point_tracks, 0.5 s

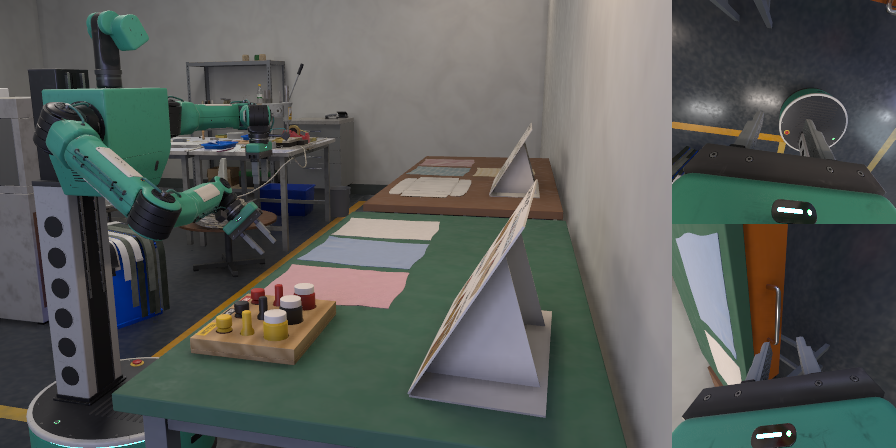R -201 61 1812, 69 72 6, -73 68 12, 37. L -251 -150 2098, 2 98 21, -29 21 -93, 59. Base. Camera 1250, -2 -98 -22
0: (236.2, 213.8, 1.804)
1: (272.3, 237.3, 1.808)
2: (258.2, 250.7, 1.815)
10: (258.2, 141.9, 2.073)
11: (254.8, 179.7, 2.061)
12: (264.4, 176.4, 2.135)
base: (0.000, 0.000, 0.000)

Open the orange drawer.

0: (247.9, 226.8, 1.830)
1: (283.6, 247.9, 1.812)
2: (273.1, 260.7, 1.830)
10: (258.3, 141.9, 2.073)
11: (254.9, 179.8, 2.061)
12: (264.5, 176.4, 2.136)
